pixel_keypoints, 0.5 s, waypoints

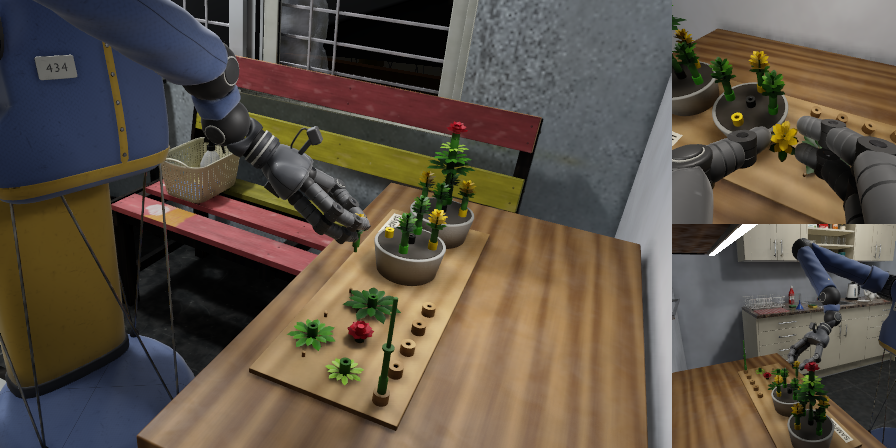R 31 -6 975, 78 59 20, -11 45 -88, 24, tips 0 -24 176, 15 22 178, -15 22 178. Base. Camera 571, 8 -88 -46

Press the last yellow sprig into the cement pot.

R486388560538454532534463547t500505498i500497499m500497499 B500500500
